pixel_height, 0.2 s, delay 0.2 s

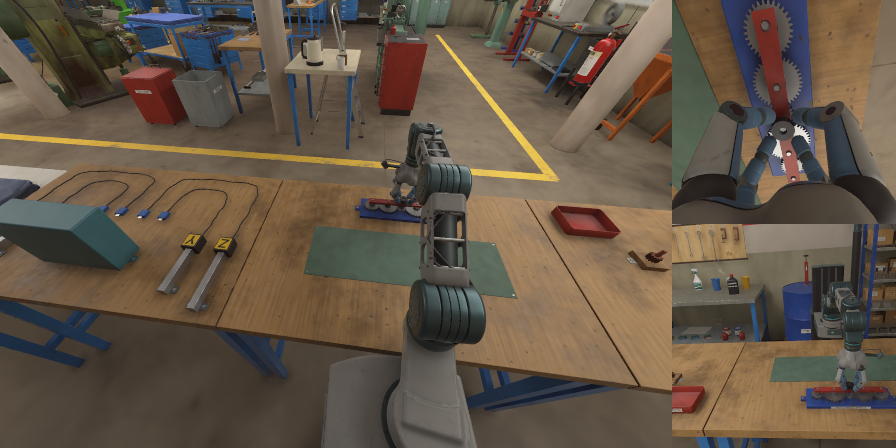R 269 618 706, 0 100 0, 88 0 48, 38, tips 0 -28 157, 28 0 158, 0 29 157, -28 0 157. Base. Camera 696, 0 74 68, 100 0 0

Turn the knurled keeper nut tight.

R403197078500396500501t500500500i500500500m500500500r501500500 B500500500
